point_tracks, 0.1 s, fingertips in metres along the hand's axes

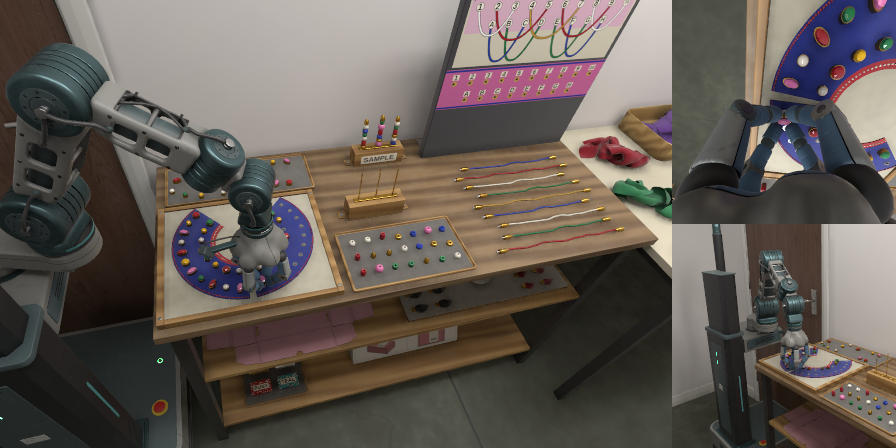R -155 112 877, -7 66 74, 33 -69 65, 14, tips 0 -17 157, 17 0 157, 0 17 157, -16 0 157. Base. Camera 787, 7 -67 -74
0: (257.6, 240.0, 0.788)
1: (257.9, 282.4, 0.866)
2: (265.2, 269.9, 0.888)
3 thumb: (0.000, -0.017, 0.157)
4 index: (0.017, 0.000, 0.157)
5 middle: (0.000, 0.017, 0.157)
6 ring: (-0.016, 0.000, 0.157)
base: (0.000, 0.000, 0.000)

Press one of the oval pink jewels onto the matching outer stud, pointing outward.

0: (257.8, 242.4, 0.794)
1: (258.4, 283.9, 0.873)
2: (265.1, 272.4, 0.893)
3 thumb: (0.000, -0.016, 0.157)
4 index: (0.015, 0.000, 0.156)
5 middle: (0.000, 0.015, 0.157)
6 ring: (-0.015, 0.000, 0.157)
